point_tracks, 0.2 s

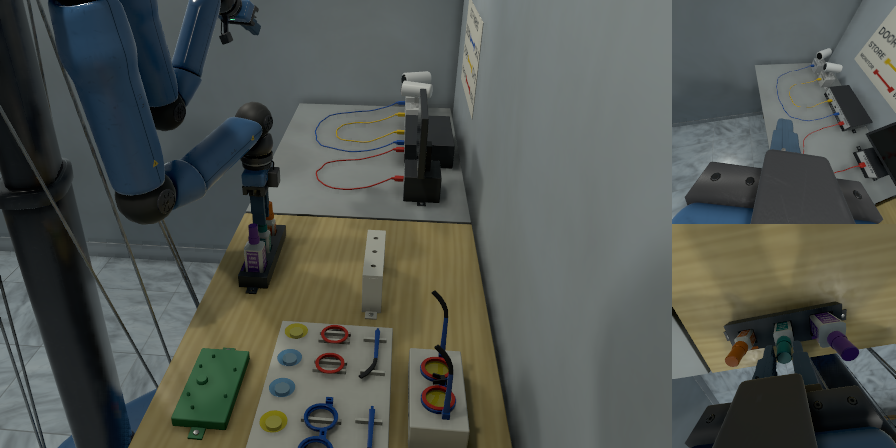R -168 -19 1350, 0 87 49, -11 49 -87, 26. L -221 -533 1643, 36 14 92, 90 22 -39, 0. Base. Camera 766, 0 -87 -49
0: (256.3, 165.2, 1.291)
1: (262.1, 209.6, 1.370)
2: (257.7, 219.3, 1.330)
10: (231.1, 6.8, 1.532)
11: (257.2, 27.9, 1.639)
12: (251.0, 27.3, 1.647)
base: (0.000, 0.000, 0.000)

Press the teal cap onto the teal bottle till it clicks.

0: (256.5, 166.0, 1.292)
1: (262.4, 209.9, 1.373)
2: (257.7, 220.5, 1.329)
10: (231.4, 6.8, 1.533)
11: (257.4, 28.0, 1.639)
12: (251.2, 27.3, 1.647)
